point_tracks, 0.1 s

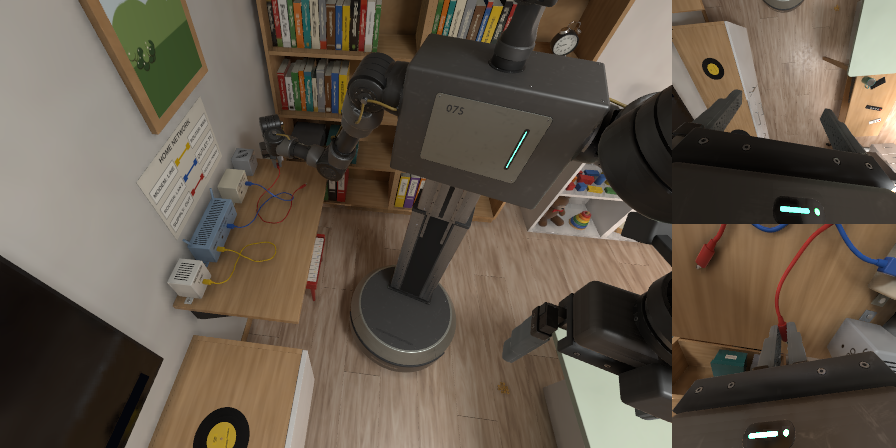R -251 -256 1336, -4 53 85, -94 27 -21, 10. L 237 149 306, 0 61 79, 91 33 -26, 110. Base. Camera 969, 0 -62 -79
0: (272.7, 142.2, 1.234)
1: (279.9, 162.4, 1.339)
2: (272.9, 164.1, 1.333)
10: (684.1, 334.1, 0.212)
11: (654.4, 406.9, 0.289)
12: (507.0, 346.2, 0.323)
base: (0.000, 0.000, 0.000)

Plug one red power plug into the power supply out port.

0: (270.3, 141.0, 1.239)
1: (275.5, 161.3, 1.344)
2: (271.4, 163.2, 1.336)
10: (687.2, 334.1, 0.211)
11: (656.4, 407.0, 0.289)
12: (508.8, 346.3, 0.323)
